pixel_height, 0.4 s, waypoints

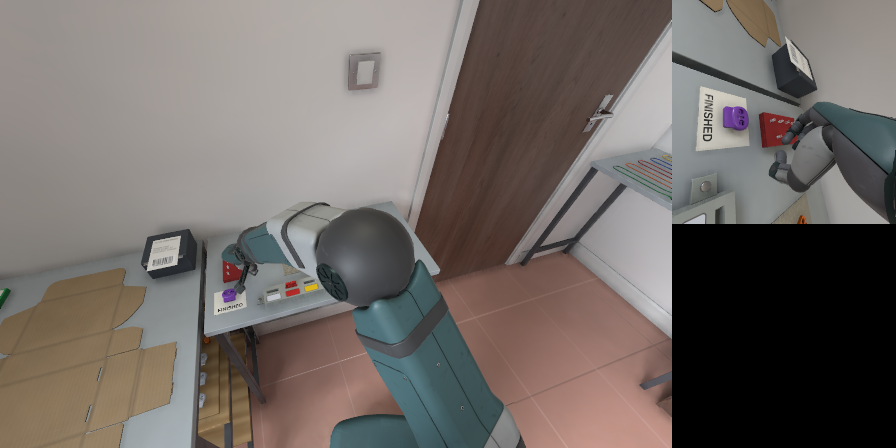R -252 636 475, 11 97 22, -88 -1 48, 5, tips 18 32 107, 18 61 108, 6 43 72. Base. Head 7 44. Camera 683, 0 69 72, 100 0 0

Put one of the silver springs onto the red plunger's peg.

R227269029522468491501t500500500i500500500m500500501
